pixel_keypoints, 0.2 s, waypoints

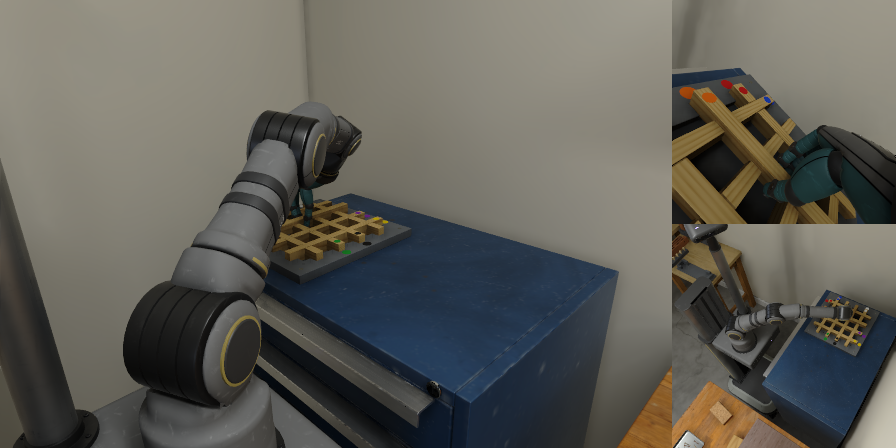R -72 -7 1017, 1 95 32, -71 -22 67, 10, tips 13 27 106, 18 50 107, 3 49 105. Base. Camera 390, -3 -93 -36

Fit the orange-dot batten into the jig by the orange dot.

R464413502469496505462493498t500521493i499490497m501489495 B500500500
